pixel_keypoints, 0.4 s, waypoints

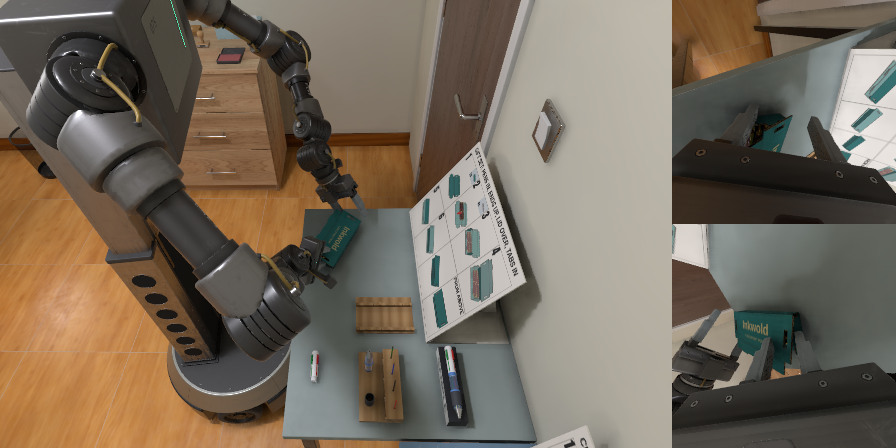R -35 87 1099, 35 -2 94, -29 95 13, 30. L 51 -29 1197, 53 74 42, 72 -13 -68, 70. Camera 923, -3 -66 -75

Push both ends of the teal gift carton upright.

R468554500489536501484558500 L495436500528480500505487500
